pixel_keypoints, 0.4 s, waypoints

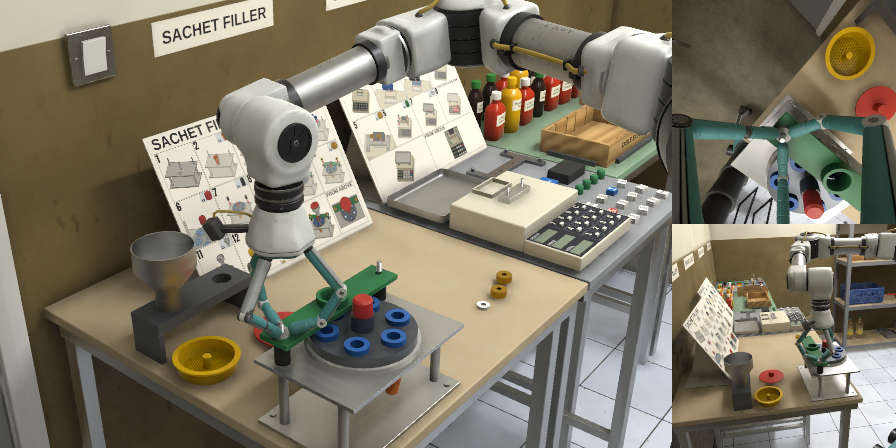R -69 159 1140, 0 91 42, 48 -36 80, 15, tips 0 -14 166, 13 6 167, -12 5 167. Base. Camera 776, -1 -90 -44

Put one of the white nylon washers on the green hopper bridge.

R447529492440663490457641495t500495501i504502501m496503501 B501500500
